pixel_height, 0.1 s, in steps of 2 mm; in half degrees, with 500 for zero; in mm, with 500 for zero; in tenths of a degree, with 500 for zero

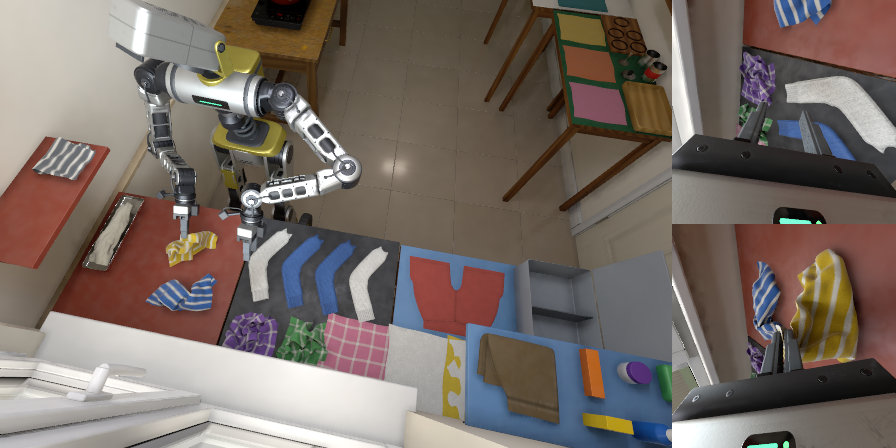R -520 1073 474, -13 69 -71, -15 70 70, 4. L -262 1005 382, -15 82 -55, 17 57 80, 46. Base. Camera 1980, 2 90 44, 100 -2 0

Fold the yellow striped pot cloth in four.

R193233444504494503501 L253251484504500499500 B500500500
